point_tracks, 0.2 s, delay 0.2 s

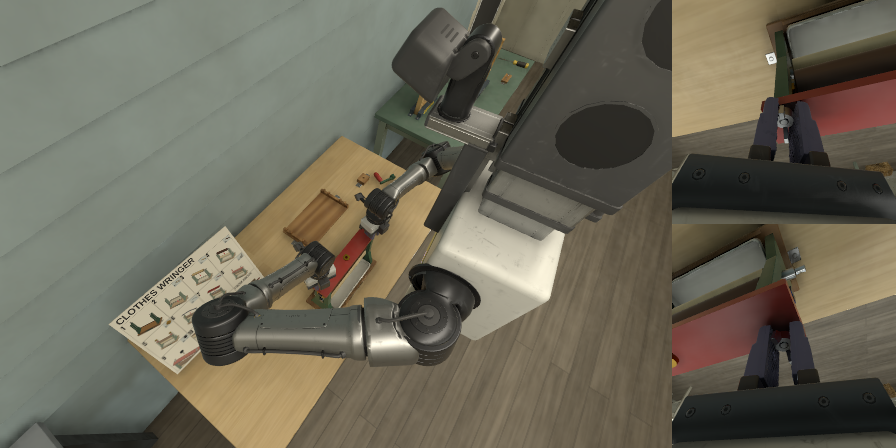R 127 29 1137, -4 53 85, 73 -56 38, 15. L -55 186 1031, -3 53 85, 88 -38 27, 15. Base. Camera 1203, 4 -53 -85
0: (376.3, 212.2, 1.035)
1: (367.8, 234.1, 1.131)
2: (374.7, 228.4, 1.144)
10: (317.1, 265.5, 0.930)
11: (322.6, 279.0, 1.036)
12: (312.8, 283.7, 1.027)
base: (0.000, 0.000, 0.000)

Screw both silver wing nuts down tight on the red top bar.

0: (376.7, 212.2, 1.036)
1: (367.6, 230.4, 1.139)
2: (375.2, 231.7, 1.137)
10: (317.1, 265.7, 0.928)
11: (321.5, 282.9, 1.028)
12: (313.8, 279.6, 1.033)
